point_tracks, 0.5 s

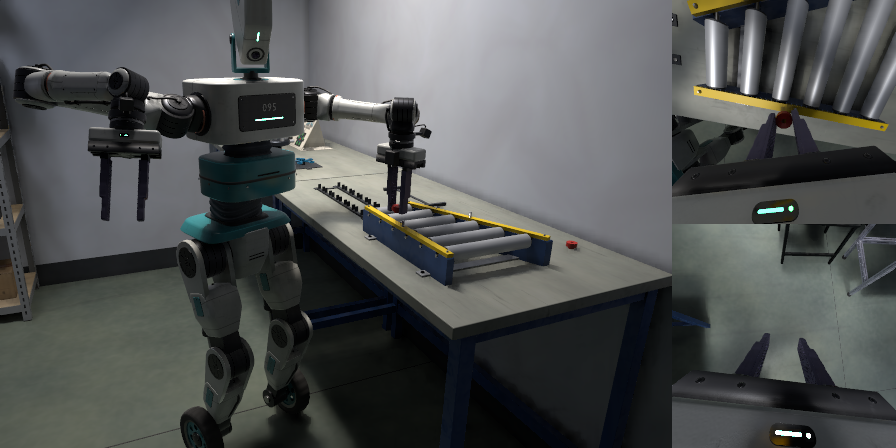R -413 -18 996, 0 99 -11, -98 -2 -21, 52. L 165 -44 1381, -2 95 32, 69 24 -68, 29. Base. Camera 523, 1 -95 -32
0: (124.8, 153.2, 1.010)
1: (142.0, 214.1, 1.004)
2: (102.3, 213.2, 0.989)
10: (399.2, 162.8, 1.343)
11: (403.5, 208.7, 1.365)
12: (389.5, 204.7, 1.398)
base: (0.000, 0.000, 0.000)

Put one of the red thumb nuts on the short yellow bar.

0: (124.9, 153.1, 1.010)
1: (142.0, 214.0, 1.004)
2: (102.4, 213.1, 0.989)
10: (405.7, 166.9, 1.328)
11: (409.3, 212.5, 1.356)
12: (396.9, 209.9, 1.376)
